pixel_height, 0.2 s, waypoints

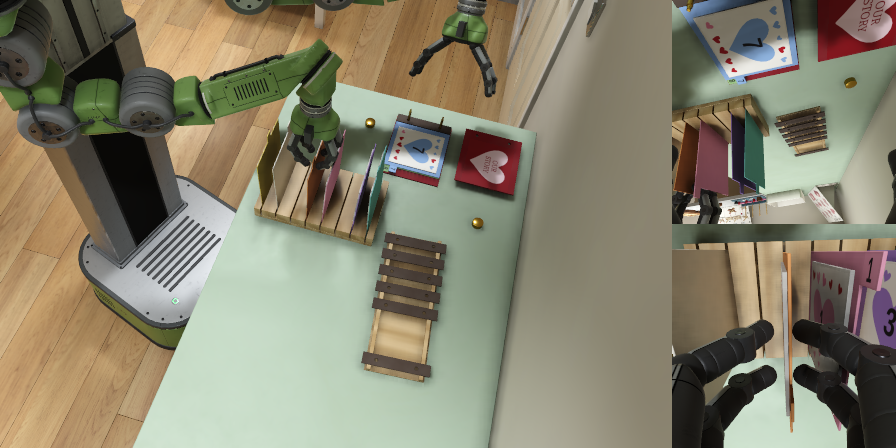R 16 1056 803, 2 100 -1, 96 -2 -27, 12, tips 19 -14 147, 18 14 147, -18 14 146, -18 -14 146. L 312 1022 991, -13 84 -53, 88 -15 -45, 126, tips 18 86 139, 18 -86 139, -18 -86 139, -18 86 139. Base. Camera 1219, 5 85 52, 100 -6 0

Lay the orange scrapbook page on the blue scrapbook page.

R313155162500500500499t500500499i500499499m500500500r500500500 L451082197i500500500m500500500r500500500 B500500501
